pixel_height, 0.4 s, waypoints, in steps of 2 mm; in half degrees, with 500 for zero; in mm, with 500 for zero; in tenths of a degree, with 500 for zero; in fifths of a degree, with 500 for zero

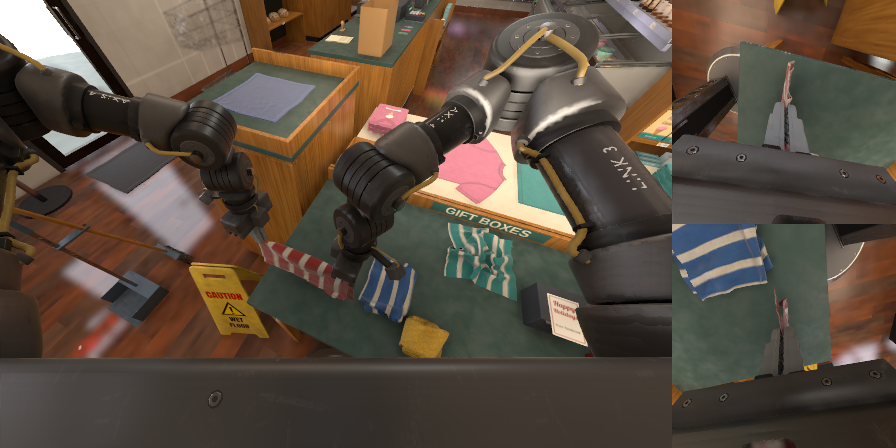R 29 491 207, -7 100 -2, -42 -5 -91, 3. L -195 492 309, 3 100 -7, 41 5 91, 3. Base. Head 0 54. Camera 1503, 0 81 58, 100 0 0

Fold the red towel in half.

R347273505500500500501 L260236505500500500501 B500500500 E500500
